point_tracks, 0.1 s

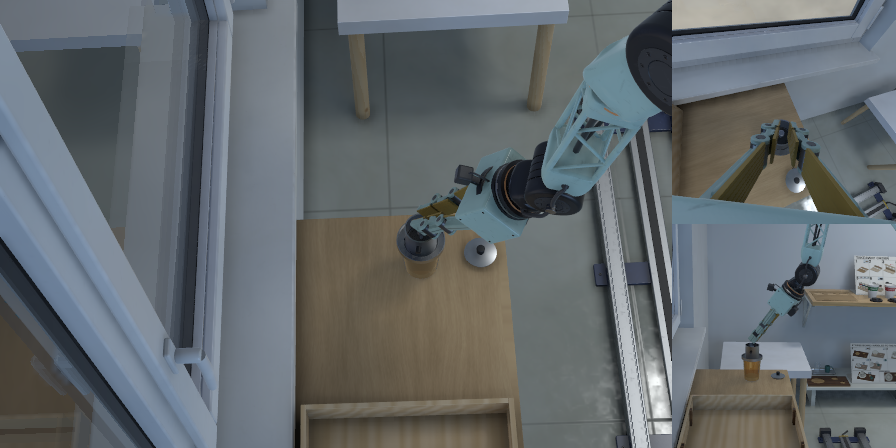R 157 -9 1900, -48 17 86, 42 -82 39, 17. Camera 1870, -7 -46 -88
0: (468.8, 204.7, 1.796)
1: (423.3, 226.5, 1.892)
2: (431.8, 208.5, 1.907)

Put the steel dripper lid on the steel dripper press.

0: (494.4, 212.0, 1.814)
1: (441.1, 239.9, 1.902)
2: (459.3, 203.4, 1.931)
